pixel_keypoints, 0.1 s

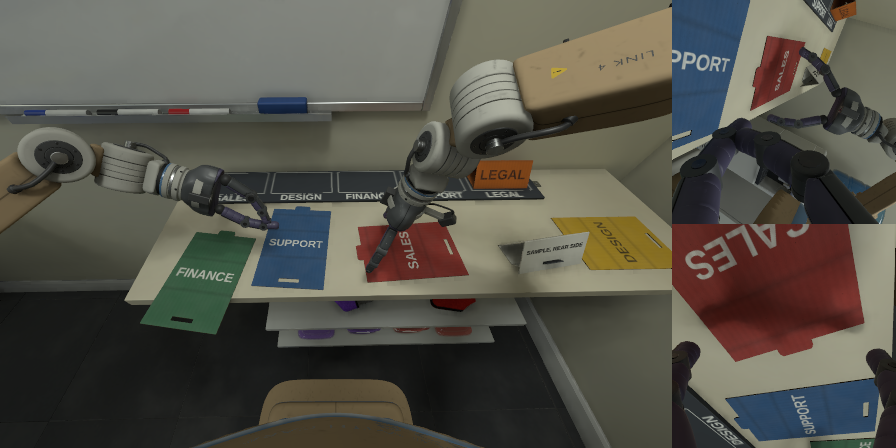R 93 30 522, -23 54 81, -35 73 -59, 126, tips 0 -73 146, 0 72 147. L -122 -29 472, 91 25 32, 38 -82 -44, 0, tips 0 -28 136, 0 -34 155. Base. Head 0 50. Camera 1238, 0 -64 -77

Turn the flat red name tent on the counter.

R573471500541479492549567514t500500500i500501500 L368448500t500495495i500512499 B500500500 E500500
